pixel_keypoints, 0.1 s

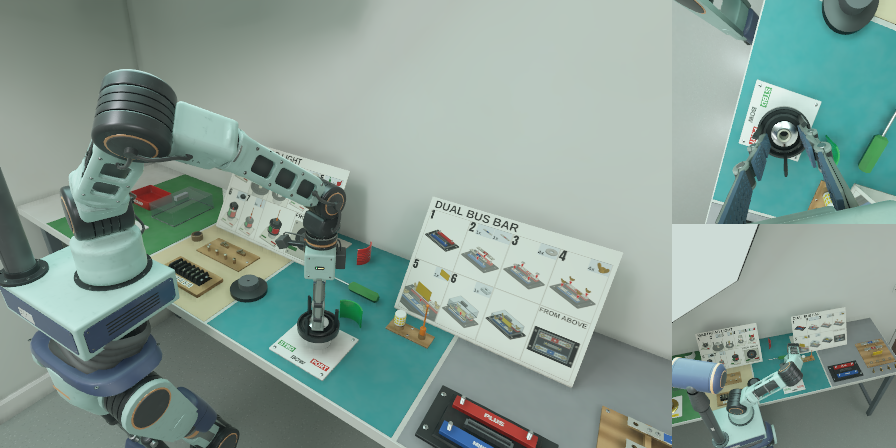R -39 195 922, -5 87 49, 1 -49 87, 51. Base. Camera 712, 4 -87 -49

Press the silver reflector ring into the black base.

R485540479 B500500500
